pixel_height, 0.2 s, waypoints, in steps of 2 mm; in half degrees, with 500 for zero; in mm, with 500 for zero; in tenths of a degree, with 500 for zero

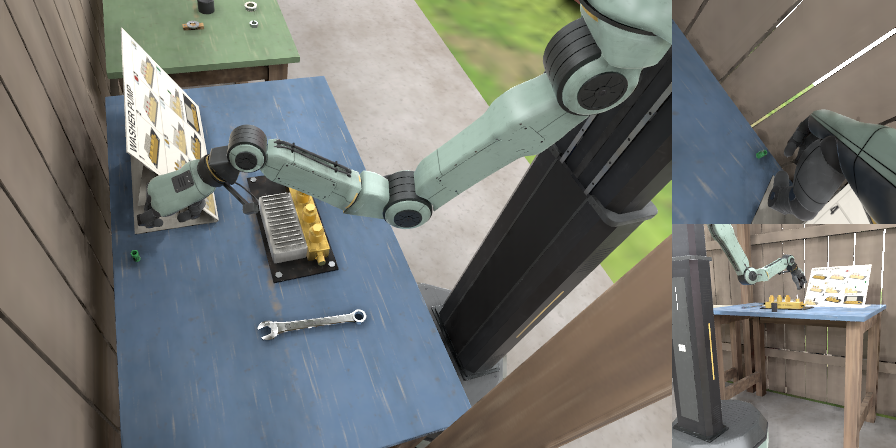R -261 852 614, -30 94 17, -87 -20 -46, 15, tips 22 32 128, 23 80 130, 8 52 90, -13 48 80. Base. Camera 1817, 9 80 60, 99 -11 0

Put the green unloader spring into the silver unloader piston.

R156229475511485500501t500499501m500500500r500500500 B500500500
